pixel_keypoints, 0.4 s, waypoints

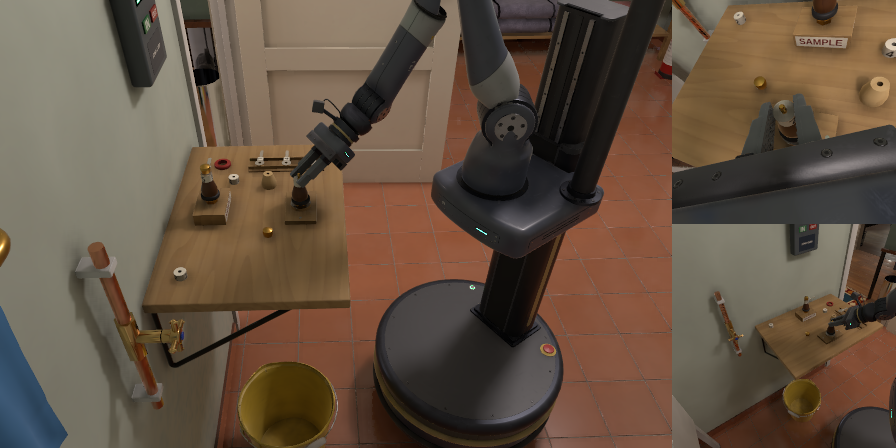R -79 -102 1194, -70 71 9, -48 -56 67, 23. Base. Camera 783, -1 -76 -65

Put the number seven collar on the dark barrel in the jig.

R501370500465433506461426494 B500500500
